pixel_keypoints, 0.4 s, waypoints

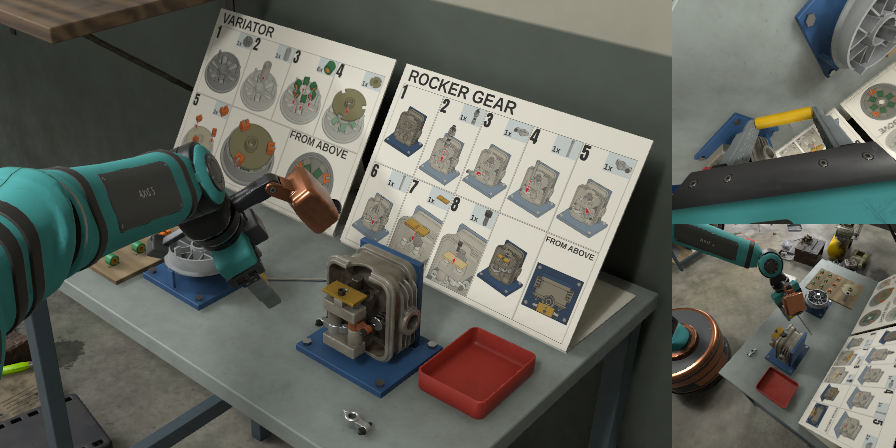R -101 70 1244, 35 52 78, -35 -70 62, 75. Camera 756, 0 -87 -49

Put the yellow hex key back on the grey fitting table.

R371578529444644525410603522
